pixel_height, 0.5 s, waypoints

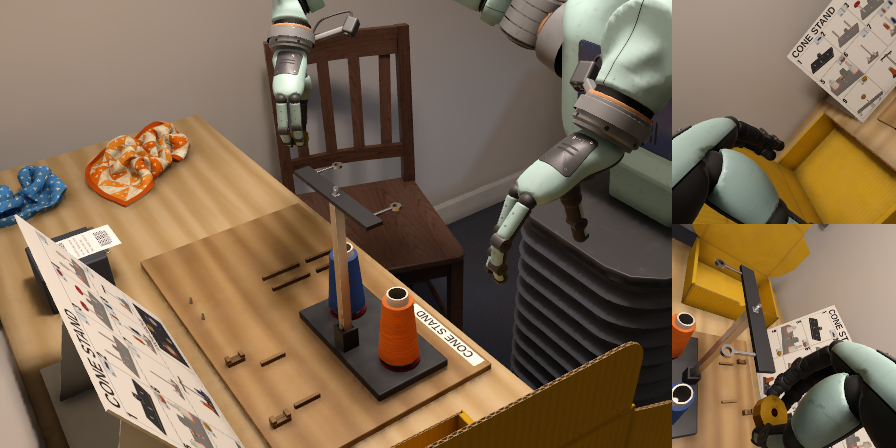R -83 437 912, 0 100 -1, -22 -1 -97, 21, tips 13 19 105, 20 53 105, 5 52 106. L 161 387 539, 0 100 0, 89 0 46, 81, tips 13 10 103, 18 -89 104, 3 -90 105. Base. Camera 747, -3 54 84, 100 6 0

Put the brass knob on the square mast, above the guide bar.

R312146330501428500485t501511498i499495499m500494498 L538249359500500500500 B500500500
